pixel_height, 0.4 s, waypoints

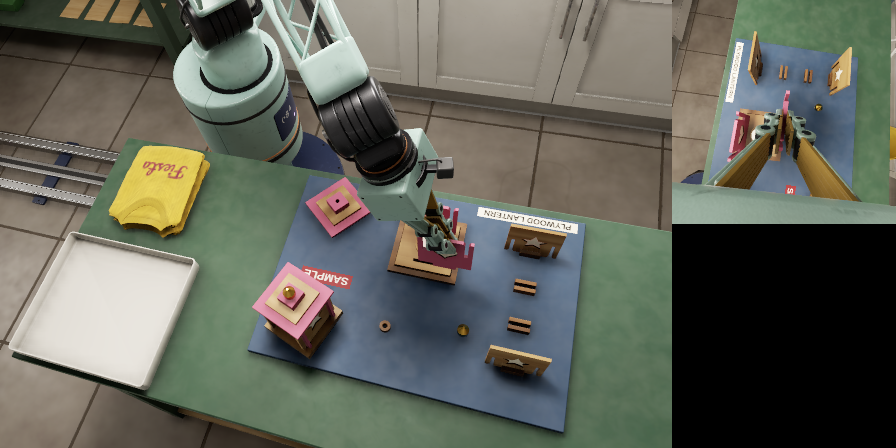R 72 924 452, 36 93 -12, -28 -1 -96, 5. Camera 1103, -11 87 47, 99 13 0

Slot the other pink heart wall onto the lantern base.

R421234148502500502495
